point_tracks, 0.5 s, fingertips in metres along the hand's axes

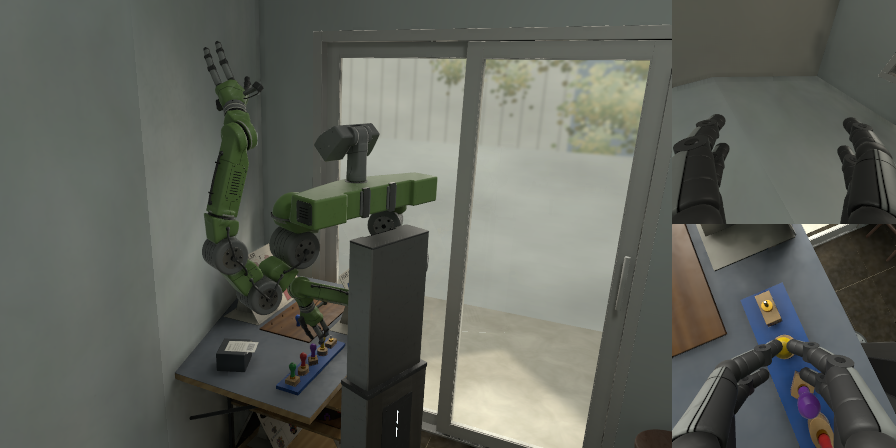R -66 437 2056, 27 81 52, 67 24 -71, 4, tips 19 -9 147, 18 11 148, -18 26 147, -18 -26 146. L -300 -436 1460, -21 -85 48, 37 38 85, 126, tips 18 74 147, 18 -74 147, -18 -74 147, -18 74 147. Base. Camera 1099, 2 -96 -28
0: (309.1, 312.8, 1.994)
1: (316.1, 333.8, 2.064)
2: (320.0, 336.2, 2.048)
3 thumb: (0.019, -0.009, 0.147)
4 index: (0.018, 0.011, 0.148)
5 middle: (-0.018, 0.026, 0.147)
6 ring: (-0.018, -0.026, 0.146)
10: (232.0, 97.9, 1.403)
11: (240.7, 81.9, 1.522)
12: (211.9, 48.4, 1.398)
13 thumb: (0.018, 0.074, 0.147)
14 index: (0.018, -0.074, 0.147)
15 middle: (-0.018, -0.074, 0.147)
16 ring: (-0.018, 0.074, 0.147)
base: (0.000, 0.000, 0.000)

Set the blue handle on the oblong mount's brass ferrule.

0: (306.3, 298.5, 2.027)
1: (310.8, 318.6, 2.107)
2: (319.1, 323.0, 2.073)
3 thumb: (0.019, -0.024, 0.146)
4 index: (0.018, 0.025, 0.147)
5 middle: (-0.018, 0.035, 0.147)
6 ring: (-0.018, -0.036, 0.146)
10: (231.8, 97.8, 1.404)
11: (240.5, 81.8, 1.524)
12: (211.8, 48.3, 1.400)
